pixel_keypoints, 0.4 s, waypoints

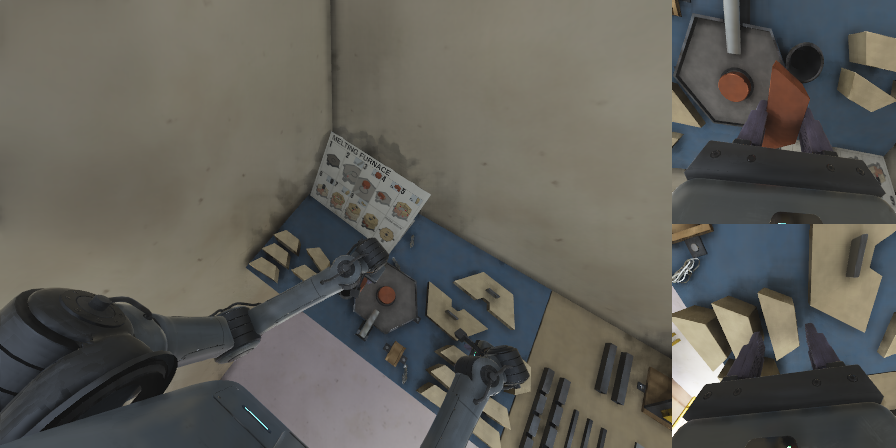R 395 412 782, 0 41 91, 60 -73 33, 58. L 89 164 831, 0 42 91, -80 -54 25, 45. Base. Camera 973, 0 -41 -91

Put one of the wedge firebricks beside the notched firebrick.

R648703500 L537583470530584477536607471
